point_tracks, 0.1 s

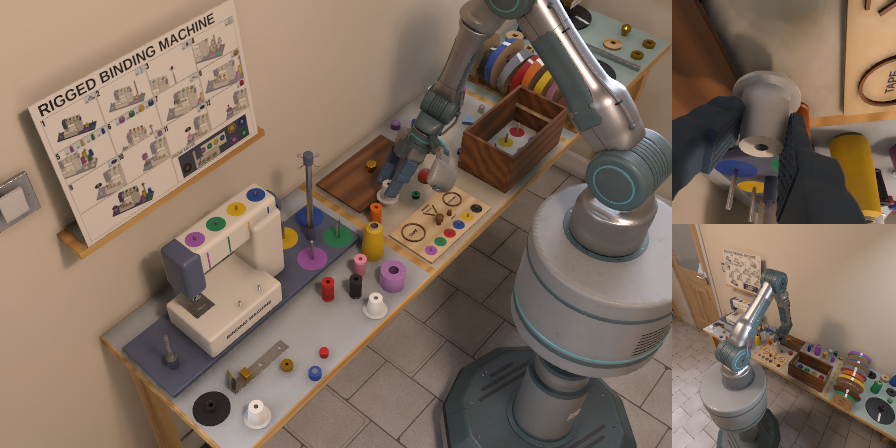R 132 -80 1796, -43 78 46, 35 61 -71, 31. Base. Camera 1341, 0 -68 -74
0: (413.4, 149.3, 1.741)
1: (385.4, 184.1, 1.814)
2: (393.9, 196.3, 1.778)
base: (0.000, 0.000, 0.000)

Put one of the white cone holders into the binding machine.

0: (393.1, 137.6, 1.722)
1: (366.7, 175.5, 1.789)
2: (375.5, 185.4, 1.760)
